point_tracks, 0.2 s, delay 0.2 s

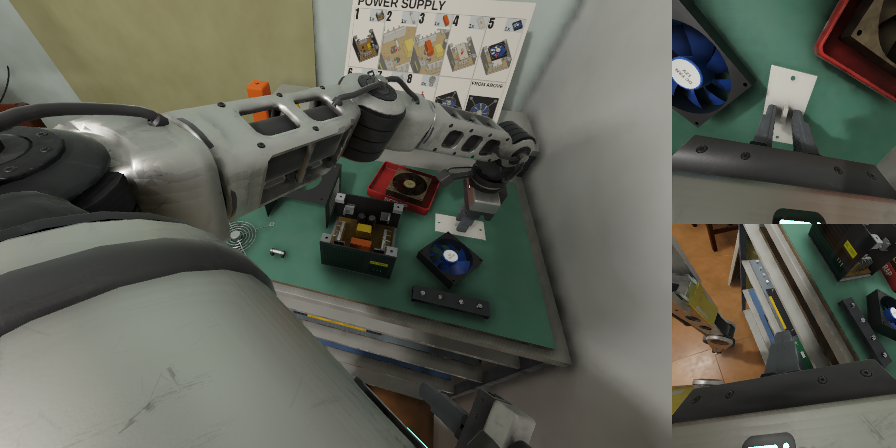R 142 259 403, -43 -10 90, 45 -88 12, 0. L 294 -5 616, 0 63 78, 24 -75 61, 23. Base. Head 44 51. Camera 505, 0 -63 -78
0: (508.7, 465.9, 0.296)
1: (425.5, 399.2, 0.402)
2: (430.9, 386.6, 0.404)
10: (483.9, 182.2, 0.523)
11: (460.8, 214.2, 0.629)
12: (461.8, 227.9, 0.603)
base: (0.000, 0.000, 0.000)
head: (0.766, 0.889)

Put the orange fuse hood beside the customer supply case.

10: (483.5, 166.2, 0.485)
11: (459.1, 203.0, 0.592)
12: (460.0, 217.2, 0.565)
head: (0.764, 0.888)
